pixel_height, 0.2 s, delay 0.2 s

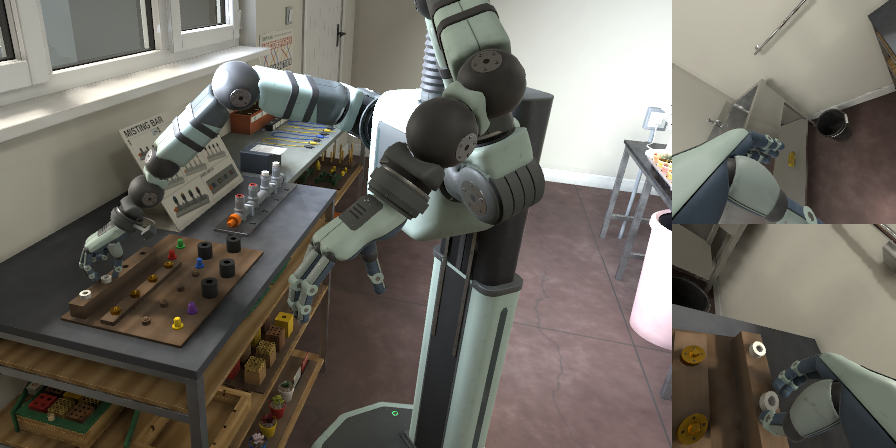R -459 605 975, -2 100 0, -94 -2 -34, 25, tips 13 21 104, 20 58 105, 6 59 105, -8 34 55. L 19 318 490, 0 100 0, 91 0 42, 81, tips 13 10 103, 18 -89 104, 3 -89 105, -11 -90 102. Base. Camera 662, 2 43 90, 100 -5 0

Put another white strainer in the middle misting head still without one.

R105275052500500500499t500499500i500500500m500500500r500500500 L339293344500500500500 B500500500
